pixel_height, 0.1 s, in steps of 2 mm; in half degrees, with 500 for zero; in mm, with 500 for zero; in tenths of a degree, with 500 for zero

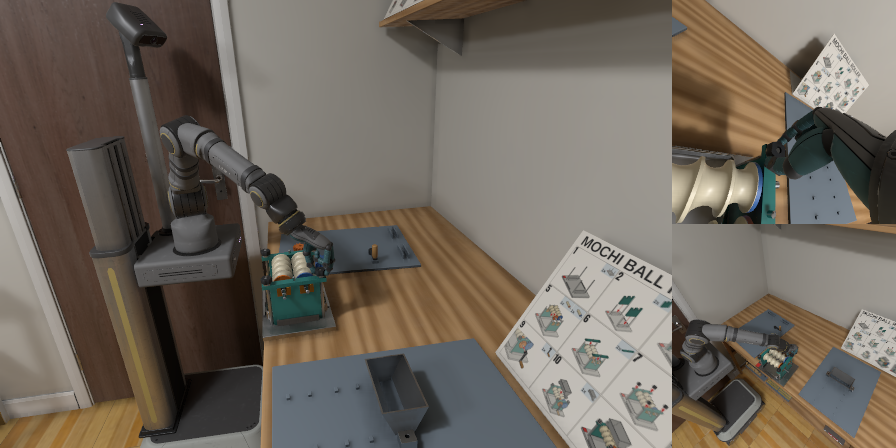R -57 429 805, 0 100 0, 94 0 -35, 12, tips 15 22 104, 14 55 105, 6 38 52. Base. Camera 1391, -2 37 93, 100 5 0

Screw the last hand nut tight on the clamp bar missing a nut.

R319271479501536501488t500514496i501488497m500500500 B500500500
